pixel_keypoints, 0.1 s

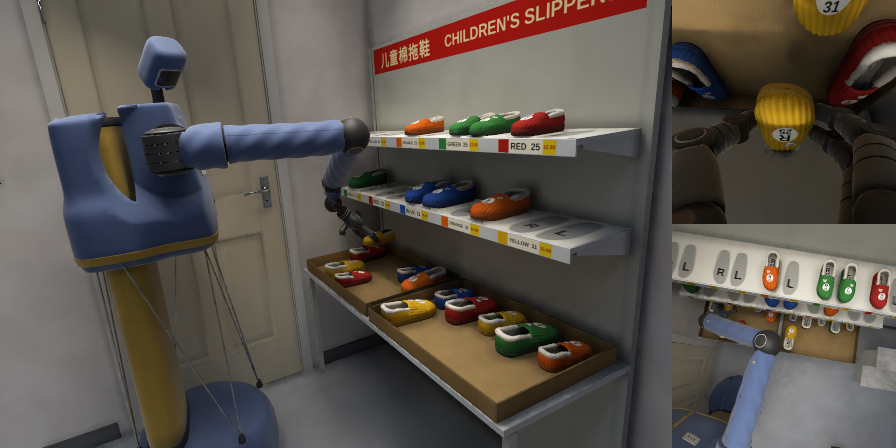R 166 65 1908, 68 59 45, -42 -20 89, 63, tips 0 -43 176, 15 43 178, -15 42 178. Base. Camera 729, -9 -96 -26

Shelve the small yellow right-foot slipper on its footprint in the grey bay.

R509490483530516486523511480t500519496i500485498m500485497 B500500500
